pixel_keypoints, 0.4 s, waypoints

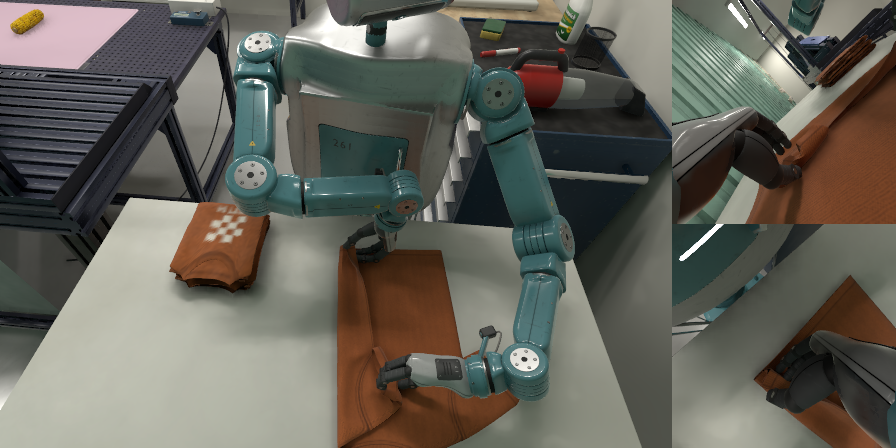R 43 60 889, -77 39 50, 63 51 59, 26, tips 15 25 124, 21 68 126, 4 64 124. L 106 287 697, -54 53 65, 84 36 40, 29, tips 15 -25 124, 21 -69 126, 4 -69 125. Base. Camera 751, 1 -64 -77

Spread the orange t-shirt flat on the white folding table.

R563506497512528495526543500t500499500i500501500m500512502 L605703499569737501546728498t500502500i500499500m500499500 B500500500
